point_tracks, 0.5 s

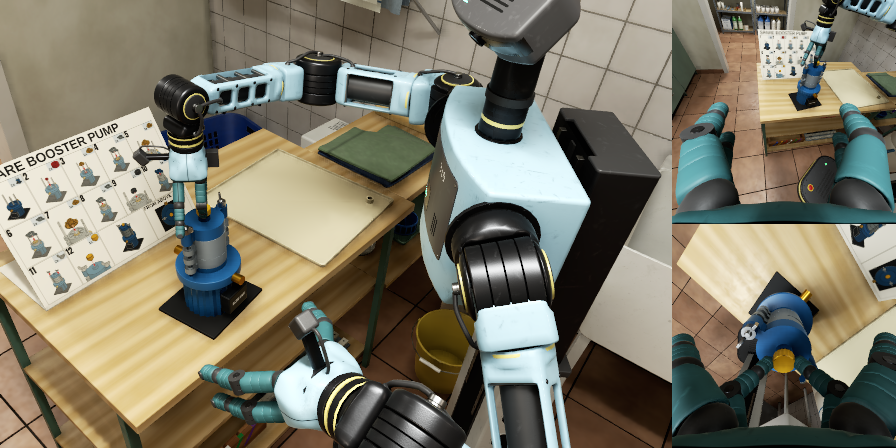R -270 -32 1027, -8 78 62, -18 -63 76, 112, tips 19 -92 115, 19 92 115, -19 18 130, -19 -19 130. L -74 143 597, -59 -14 79, 76 -42 50, 112, tips 19 66 131, 19 -66 131, -19 -66 131, -19 66 131. Base. Camera 1670, 8 -78 -62
0: (186.4, 151.3, 0.953)
1: (191.3, 228.0, 0.977)
2: (192.8, 186.0, 1.077)
3: (0.019, -0.092, 0.115)
4: (0.019, 0.092, 0.115)
5: (-0.019, 0.018, 0.130)
6: (-0.019, -0.019, 0.130)
10: (332.3, 395.8, 0.502)
11: (314.4, 322.3, 0.629)
12: (215.7, 387.2, 0.564)
13: (0.019, 0.066, 0.131)
14: (0.019, -0.066, 0.131)
15: (-0.019, -0.066, 0.131)
16: (-0.019, 0.066, 0.131)
base: (0.000, 0.000, 0.000)

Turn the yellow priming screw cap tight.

0: (193.0, 145.9, 0.967)
1: (164.2, 208.9, 1.013)
2: (230.6, 191.7, 1.071)
5: (-0.019, 0.003, 0.124)
6: (-0.019, -0.003, 0.125)
10: (332.2, 395.9, 0.502)
11: (314.3, 322.4, 0.629)
12: (215.5, 387.2, 0.564)
